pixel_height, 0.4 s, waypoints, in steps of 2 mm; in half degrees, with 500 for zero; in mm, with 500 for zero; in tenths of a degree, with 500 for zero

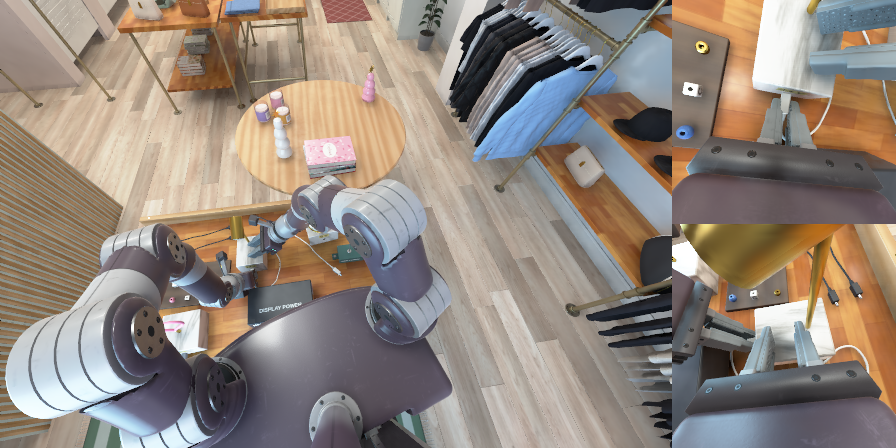R -279 784 366, -74 66 -13, -17 0 99, 30. L -285 830 291, 7 86 51, 97 -17 16, 12. Base. Camera 1668, 0 86 51, 100 0 0

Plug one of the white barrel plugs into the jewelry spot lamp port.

R253250439500500498510 L250275420500500500518 B500500500
